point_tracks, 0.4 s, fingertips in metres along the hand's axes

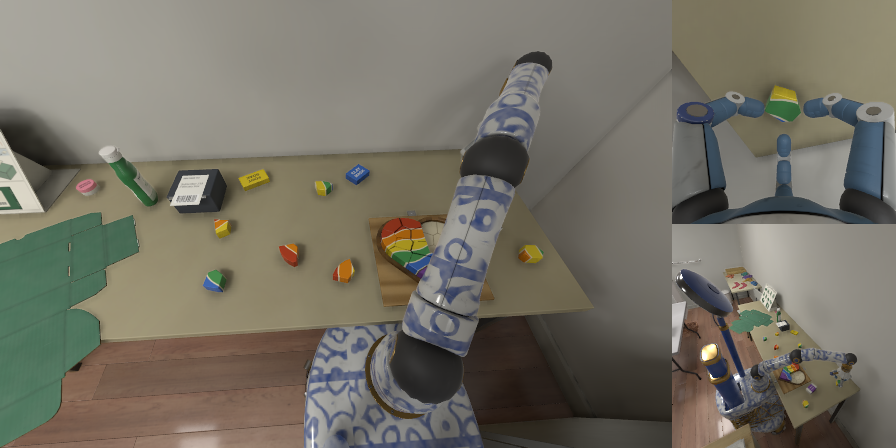R 429 -189 749, 0 59 81, -72 -56 41, 48, tips 0 -32 132, 27 16 133, -28 16 133. Base. Camera 535, 0 -59 -81
0: (497.5, 124.6, 0.652)
1: (487.3, 166.0, 0.735)
2: (466.1, 155.7, 0.763)
3 thumb: (0.000, -0.032, 0.132)
4 index: (0.027, 0.016, 0.133)
5 middle: (-0.028, 0.016, 0.133)
base: (0.000, 0.000, 0.000)

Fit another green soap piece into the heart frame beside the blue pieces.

0: (494.3, 130.7, 0.666)
1: (483.5, 170.3, 0.750)
2: (464.8, 160.7, 0.776)
3 thumb: (0.000, -0.029, 0.132)
4 index: (0.024, 0.013, 0.133)
5 middle: (-0.025, 0.014, 0.133)
